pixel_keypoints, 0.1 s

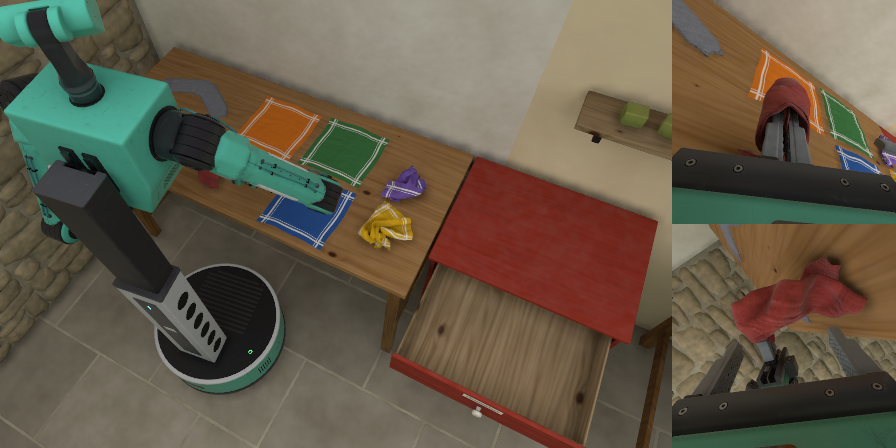R -419 -228 1839, -69 -28 66, 5 90 44, 95. L -543 -304 1886, 64 -49 59, 73 14 -67, 4. Base. Camera 2385, -4 -52 -85

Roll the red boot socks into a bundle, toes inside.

R406418500 L333401500360381502358381498 B500500500
